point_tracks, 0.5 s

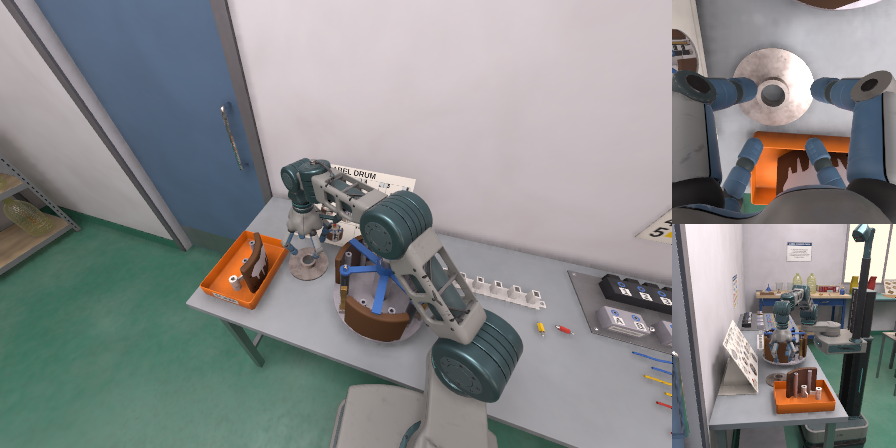R -88 66 786, 1 71 70, -85 37 -37, 76, tips 0 -48 157, 48 0 157, 0 48 157, -47 0 157. Base. Camera 740, 0 -70 -71
0: (304.0, 216.2, 0.702)
1: (320.6, 237.5, 0.804)
2: (293.9, 249.6, 0.769)
3: (0.000, -0.048, 0.157)
4: (0.048, 0.000, 0.157)
5: (0.000, 0.048, 0.157)
6: (-0.047, 0.000, 0.157)
base: (0.000, 0.000, 0.000)

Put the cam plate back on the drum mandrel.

0: (302.5, 224.6, 0.754)
1: (318.1, 243.3, 0.857)
2: (293.0, 254.9, 0.821)
4: (0.049, 0.000, 0.157)
5: (0.000, 0.049, 0.157)
